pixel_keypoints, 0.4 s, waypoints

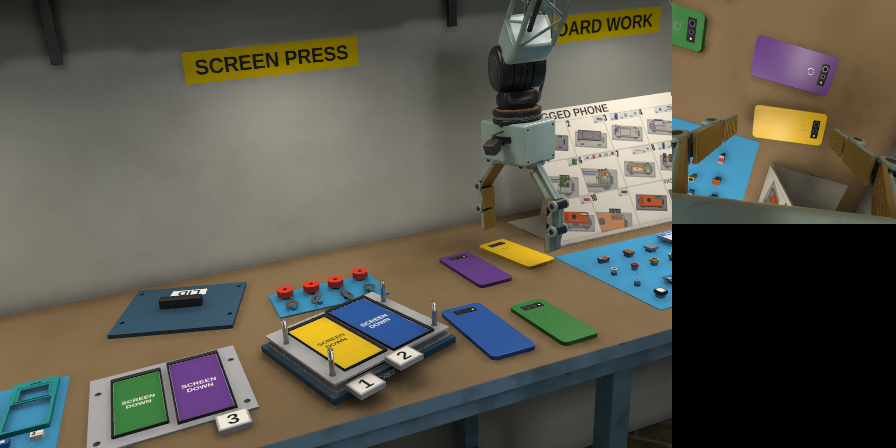R 372 26 1197, 11 94 32, -46 -24 85, 166. Base. Camera 1277, -9 -95 -31

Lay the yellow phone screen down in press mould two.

R676431510712533508646500508 B500500500
